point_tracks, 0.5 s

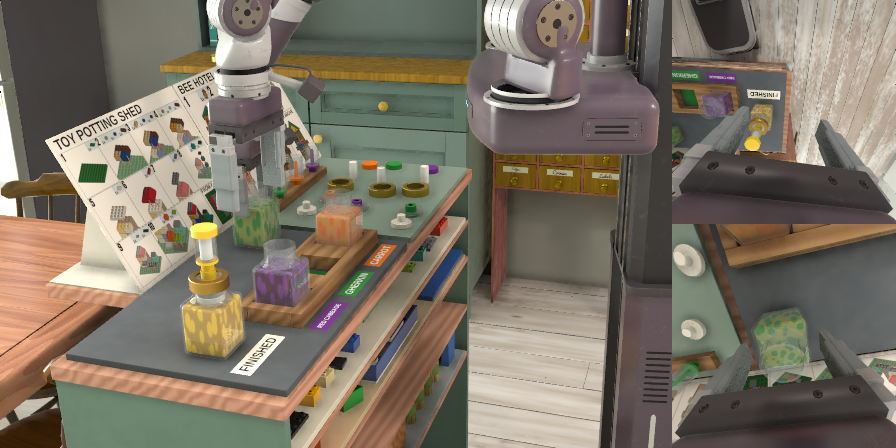R -152 -44 1749, 6 93 35, -36 35 -86, 94. L -106 -45 1191, 4 93 36, -48 33 -81, 94. Base. Camera 1534, -4 -93 -36
0: (247.1, 136.9, 1.707)
1: (266.0, 189.7, 1.798)
2: (239.2, 209.9, 1.700)
10: (243.9, 93.9, 1.148)
11: (224.7, 201.5, 1.145)
12: (274.6, 174.2, 1.238)
base: (0.000, 0.000, 0.000)

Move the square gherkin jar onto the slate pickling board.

0: (248.7, 148.4, 1.715)
1: (267.1, 200.5, 1.807)
2: (240.4, 221.1, 1.708)
10: (244.2, 93.9, 1.148)
11: (225.0, 201.5, 1.145)
12: (274.9, 174.2, 1.237)
